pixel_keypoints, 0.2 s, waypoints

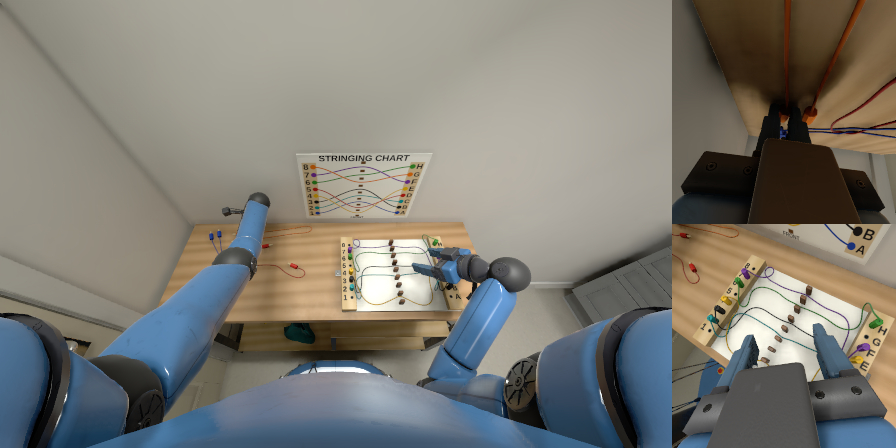R 273 110 685, -46 0 89, 76 -52 39, 71. L -404 38 948, -57 51 64, 3 80 -61, 14. Base. Camera 1597, 0 -60 -80

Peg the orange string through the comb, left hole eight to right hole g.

R620560503571567495593534509 L411486484402513489403507481 B500500500
